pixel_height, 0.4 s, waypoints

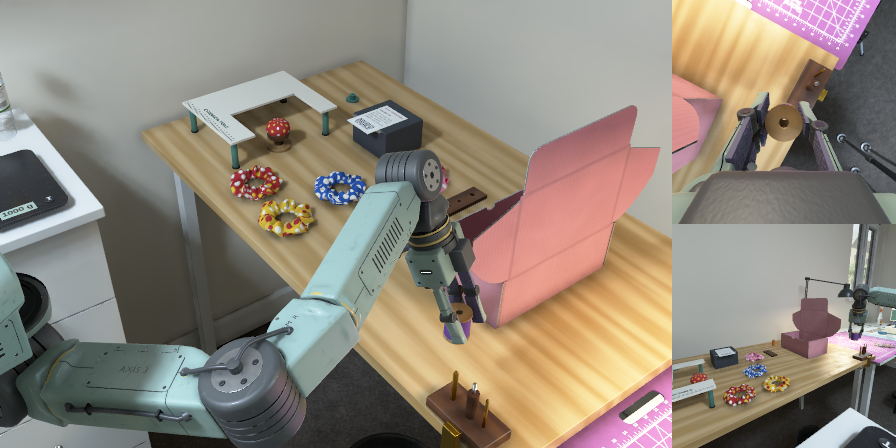R 177 799 824, 35 92 -16, -46 2 -89, 36. Base. Camera 943, -1 60 80, 100 1 0

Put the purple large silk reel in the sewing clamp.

R480333133500508499494 B500500500
